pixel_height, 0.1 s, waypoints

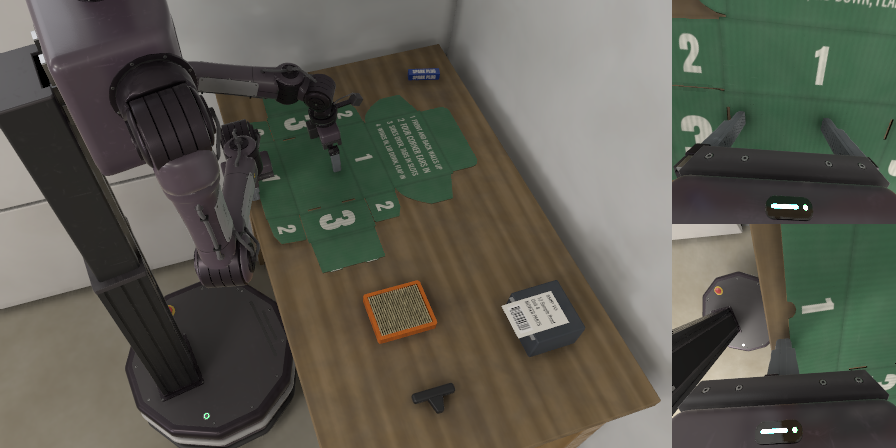R -196 1211 919, 7 100 2, 95 -7 29, 0. L -15 1219 1068, 11 99 3, 29 0 -96, 110. Base. Camera 1235, 0 82 57, 100 0 0

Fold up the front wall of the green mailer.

R265180064505500486500 L327152004500500501501 B500500500
